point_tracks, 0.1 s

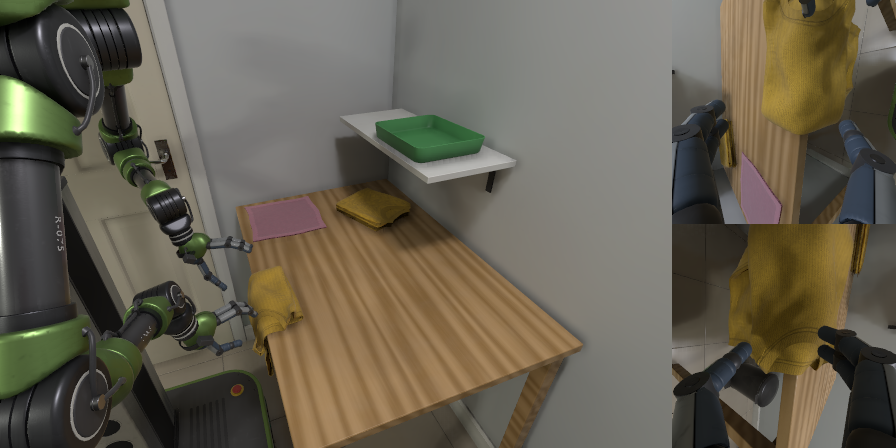R -232 259 879, 66 16 74, 39 -91 -15, 73, tips 0 -45 146, 12 45 147, -12 45 147. L -280 119 970, 82 48 30, -56 79 27, 125, tips 0 72 145, 12 -71 146, -12 -70 146. Base. Camera 1457, -3 -85 -52
0: (196.5, 329.9, 0.791)
1: (235.5, 342.9, 0.886)
2: (248.6, 310.6, 0.873)
3: (0.000, -0.045, 0.146)
4: (0.012, 0.045, 0.147)
5: (-0.012, 0.045, 0.147)
10: (192.1, 245.9, 0.934)
11: (220.8, 285.6, 0.989)
12: (246.2, 245.8, 0.950)
13: (0.000, 0.072, 0.145)
14: (0.012, -0.071, 0.146)
15: (-0.012, -0.070, 0.146)
base: (0.000, 0.000, 0.000)

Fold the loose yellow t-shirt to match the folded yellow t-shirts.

0: (194.7, 331.9, 0.785)
1: (235.6, 341.1, 0.879)
2: (245.8, 315.7, 0.868)
3: (0.000, -0.035, 0.145)
4: (0.012, 0.037, 0.146)
5: (-0.012, 0.038, 0.146)
10: (193.5, 238.6, 0.913)
11: (218.8, 282.6, 0.960)
12: (249.2, 239.9, 0.949)
13: (0.000, 0.072, 0.146)
14: (0.012, -0.070, 0.147)
15: (-0.012, -0.070, 0.147)
